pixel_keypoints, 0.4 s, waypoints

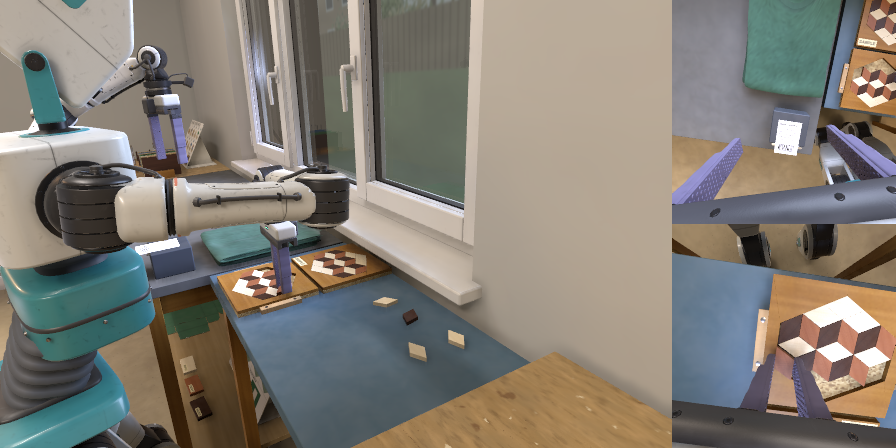R -126 146 1043, 7 94 33, -45 -27 85, 28. L -460 -188 1209, 6 94 33, 69 19 -69, 128. Base. Camera 505, -6 -94 -33

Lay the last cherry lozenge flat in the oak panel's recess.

R442522502451599497443584507 L327333500 B500500500
